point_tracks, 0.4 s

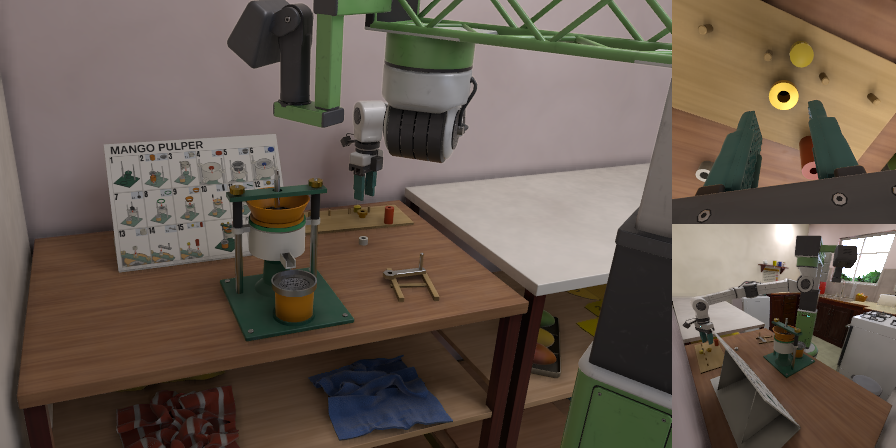R 80 -86 1779, -4 92 39, 63 -28 73, 41. Base. Camera 703, 4 -92 -40
0: (365.8, 151.4, 1.733)
1: (357.0, 195.1, 1.757)
2: (369.8, 189.8, 1.801)
base: (0.000, 0.000, 0.000)

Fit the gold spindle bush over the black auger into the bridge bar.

0: (365.1, 156.8, 1.739)
1: (356.3, 200.2, 1.764)
2: (369.1, 194.7, 1.808)
